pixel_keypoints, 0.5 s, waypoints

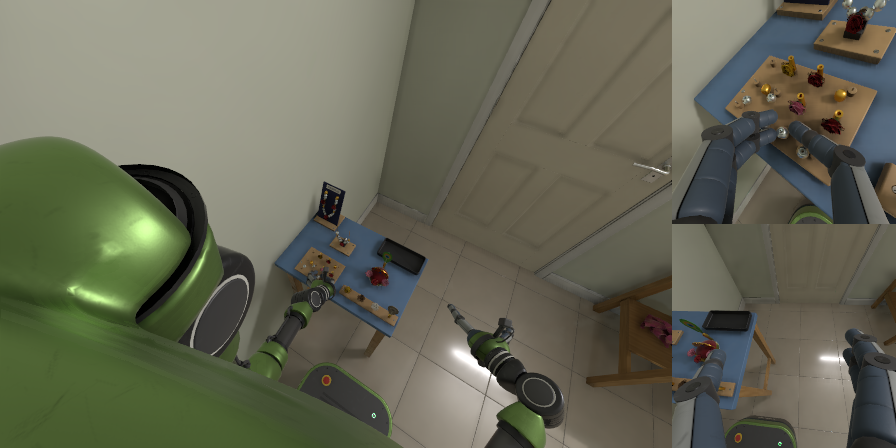R 393 263 727, 31 -22 92, 91 34 -23, 126, tips 0 -75 146, 12 74 147, -12 74 147. L -68 208 1058, -19 -21 96, 96 18 23, 12, tips 0 14 145, 12 -15 146, -12 -15 146. Base. Head 32 56. Camera 1024, 0 -56 -83

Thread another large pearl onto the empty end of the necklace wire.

R651683500i500500500m500500500 L487596500485577499479575501t500499500i500507500m500499500 B500500500 E500500
